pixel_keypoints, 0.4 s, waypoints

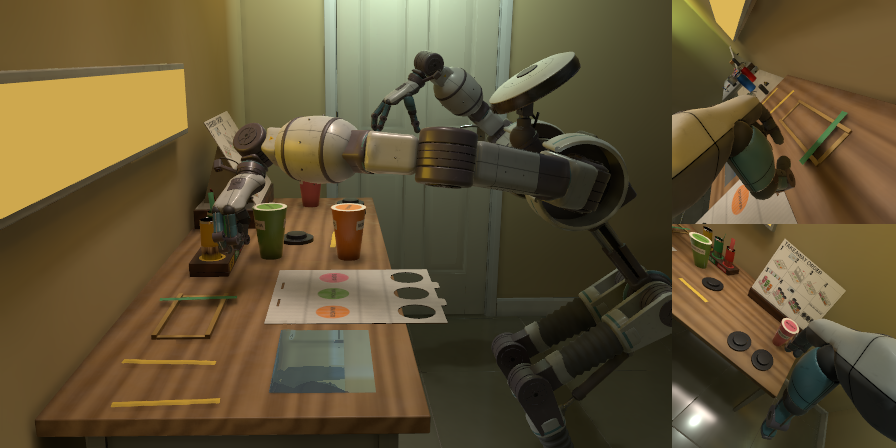R 215 -332 2274, 1 97 25, -98 6 -17, 119, tips 21 -14 152, 30 130 154, 6 130 155. L -217 61 1395, 6 99 12, 27 -14 95, 12, tips 24 -36 133, 26 -81 135, 9 -54 92. Base. Camera 1359, -1 -97 -25

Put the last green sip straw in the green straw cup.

R560305500t500500500i500500500m500500500 L398494477400573486399578490t500500500i499500500m500500500 B500500500
